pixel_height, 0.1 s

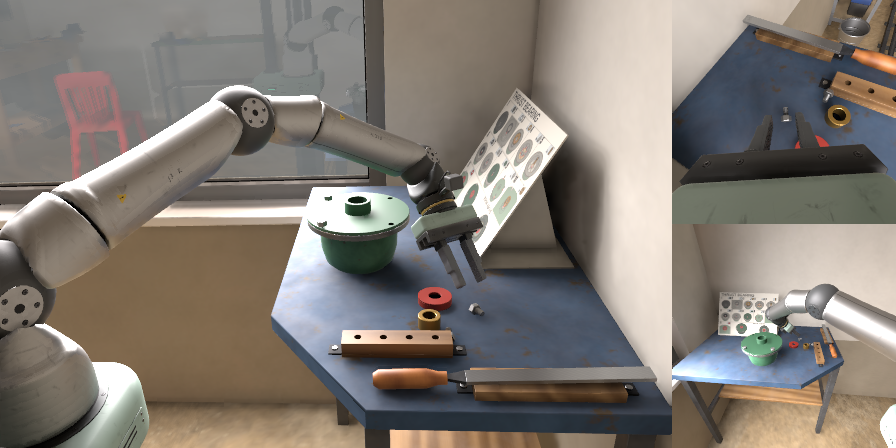R 202 495 846, 31 71 -64, -90 0 -43, 32. Camera 553, -2 41 91, 100 5 0

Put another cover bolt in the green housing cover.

R469279054500500500500
